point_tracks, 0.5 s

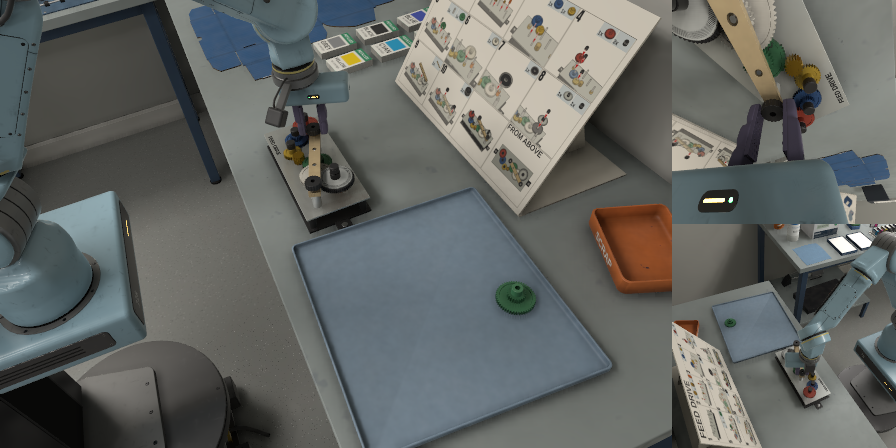R -49 -159 848, 12 67 73, -99 4 12, 23. Base. Camera 589, -12 -67 -73
0: (291.7, 59.2, 0.761)
1: (317.9, 124.8, 0.846)
2: (291.9, 126.6, 0.851)
base: (0.000, 0.000, 0.000)

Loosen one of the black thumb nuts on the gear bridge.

0: (294.9, 61.9, 0.751)
1: (314.6, 122.3, 0.848)
2: (303.4, 134.4, 0.830)
